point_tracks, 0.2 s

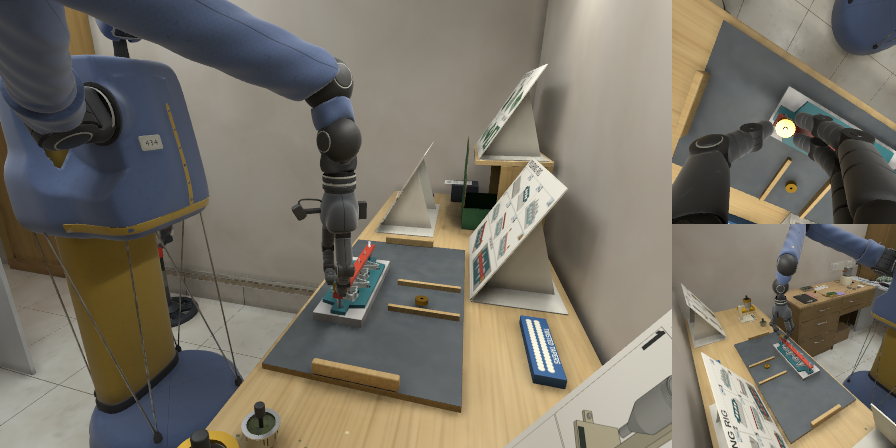R 7 107 729, 1 95 32, -15 -31 94, 26, tips 0 -25 176, 15 23 178, -15 23 178. Base. Camera 428, -2 -95 -31
0: (338.4, 219.1, 0.691)
1: (340.6, 283.9, 0.708)
2: (336.8, 273.1, 0.751)
3: (0.000, -0.025, 0.176)
4: (0.015, 0.023, 0.178)
5: (-0.015, 0.023, 0.178)
base: (0.000, 0.000, 0.000)

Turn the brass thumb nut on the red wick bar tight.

0: (339.2, 218.7, 0.693)
1: (346.1, 282.6, 0.712)
2: (332.7, 273.6, 0.749)
4: (0.015, 0.024, 0.178)
5: (-0.015, 0.024, 0.178)
